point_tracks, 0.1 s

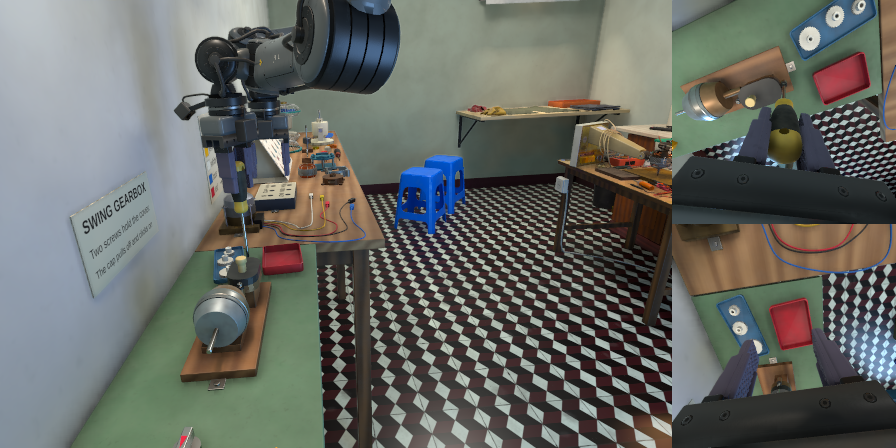R -149 -121 923, 4 94 35, 99 -7 8, 62. L -179 -74 743, 6 94 35, 46 -33 83, 30. Base. Camera 409, -4 -94 -35
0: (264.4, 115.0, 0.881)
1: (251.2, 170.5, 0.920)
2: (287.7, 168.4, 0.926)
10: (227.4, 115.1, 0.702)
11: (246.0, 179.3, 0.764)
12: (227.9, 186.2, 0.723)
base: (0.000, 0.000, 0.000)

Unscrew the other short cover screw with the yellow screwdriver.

0: (264.7, 115.1, 0.881)
1: (251.4, 170.6, 0.919)
2: (287.9, 168.5, 0.926)
10: (228.1, 116.9, 0.703)
11: (241.4, 182.8, 0.753)
12: (234.2, 185.6, 0.736)
